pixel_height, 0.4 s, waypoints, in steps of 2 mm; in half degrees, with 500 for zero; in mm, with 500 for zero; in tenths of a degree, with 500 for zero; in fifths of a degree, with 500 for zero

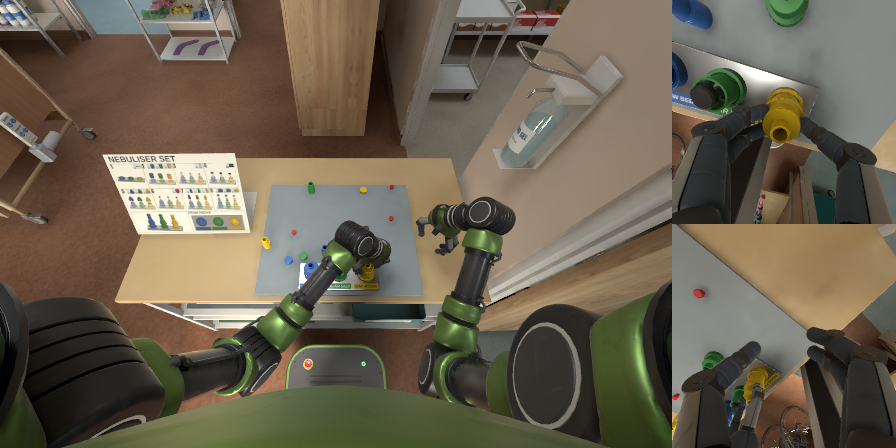R 288 723 357, 0 100 1, 70 1 -72, 51, tips 0 -35 145, 12 33 146, -12 33 147. L 101 804 304, -6 100 1, 98 5 19, 30, tips 0 23 144, 12 -24 146, -12 -25 146. Base. Head 0 60. Camera 1712, 0 87 50, 100 0 0

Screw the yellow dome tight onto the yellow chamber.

R431239494500500500501t500500500i500500500m500500500 L367267451499601500485t500476490i500522492m500521492 B500500500 E500500
